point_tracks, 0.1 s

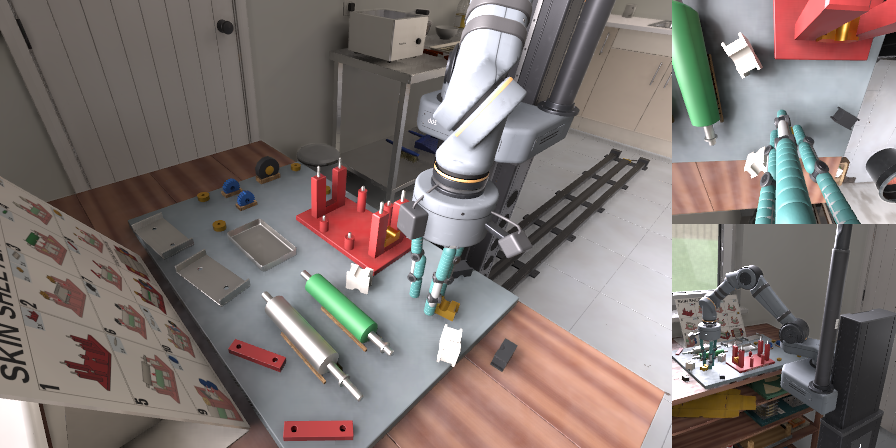R 143 110 569, -3 80 60, 7 -60 80, 28. Base. Camera 467, 3 -80 -60
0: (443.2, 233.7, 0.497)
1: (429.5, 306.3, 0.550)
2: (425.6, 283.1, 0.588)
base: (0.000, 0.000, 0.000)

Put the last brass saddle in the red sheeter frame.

0: (443.9, 211.9, 0.482)
1: (429.7, 286.0, 0.539)
2: (425.8, 268.4, 0.569)
